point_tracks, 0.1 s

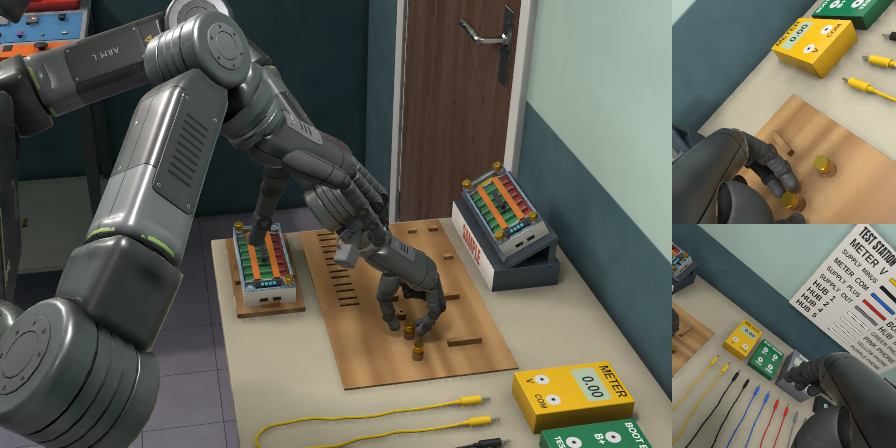R -21 6 951, 0 85 52, 98 -10 16, 96, tips 15 -12 123, 21 106 124, 4 106 125, -13 107 122, -28 104 102. L 104 144 1364, 0 85 52, -100 -4 6, 22, tips 16 -29 124, 24 -66 125, 6 -65 125, -10 -40 66, -22 -39 59. Base. Camera 856, 0 -85 -52
0: (312.8, 120.4, 0.889)
1: (256.6, 234.2, 0.941)
2: (369.8, 223.1, 0.961)
3: (0.015, -0.012, 0.123)
4: (0.021, 0.106, 0.124)
5: (0.004, 0.106, 0.125)
6: (-0.013, 0.107, 0.122)
7: (-0.028, 0.104, 0.102)
10: (410.9, 253.0, 1.301)
11: (392.7, 321.6, 1.365)
12: (421.6, 322.9, 1.363)
13: (0.016, -0.029, 0.124)
14: (0.024, -0.066, 0.125)
15: (0.006, -0.065, 0.125)
16: (-0.010, -0.040, 0.066)
17: (-0.022, -0.039, 0.059)
base: (0.000, 0.000, 0.000)

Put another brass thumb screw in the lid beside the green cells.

0: (312.5, 119.8, 0.888)
1: (256.3, 233.7, 0.941)
2: (369.6, 222.6, 0.960)
10: (411.2, 252.7, 1.300)
11: (393.0, 321.3, 1.364)
12: (421.9, 322.6, 1.362)
13: (0.016, -0.028, 0.124)
14: (0.024, -0.065, 0.125)
16: (-0.010, -0.040, 0.065)
17: (-0.021, -0.039, 0.060)
